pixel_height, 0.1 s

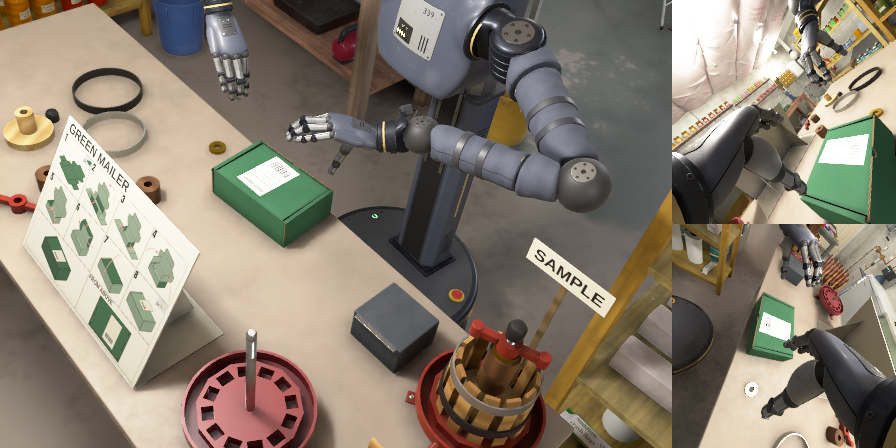R -132 920 1288, -6 99 8, 46 10 -88, 96, tips 15 -12 123, 21 102 126, 4 106 125, -12 107 122, -28 104 102. L 45 938 1082, -66 75 -4, 74 65 -17, 96, tips 15 12 123, 21 -106 124, 4 -106 125, -12 -106 121, -27 -101 104. Base. Camera 1140, 7 73 68, 100 -10 0

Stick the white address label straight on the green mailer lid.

done
